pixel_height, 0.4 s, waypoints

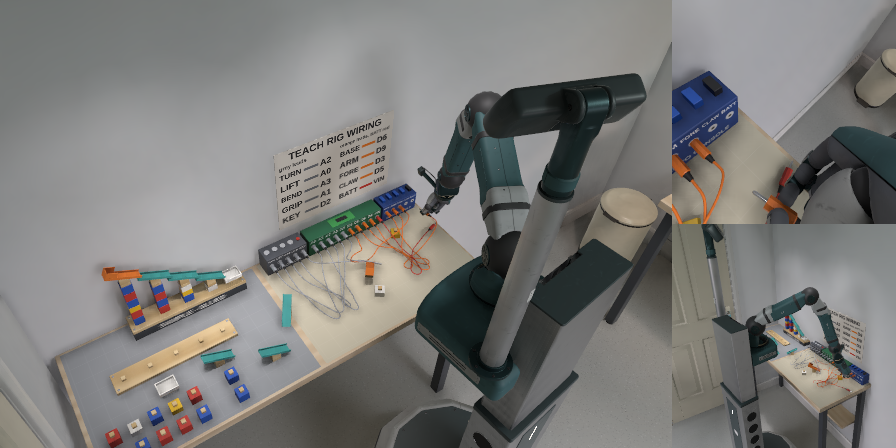R 310 1346 1361, -50 86 -10, 62 44 65, 0, tips 19 36 106, 19 56 108, 7 45 63. Base. Camera 1449, 1 71 70, 100 -1 0

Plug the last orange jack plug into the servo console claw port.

R416212053512535516501t502516491i503486490m500500500 B500500500
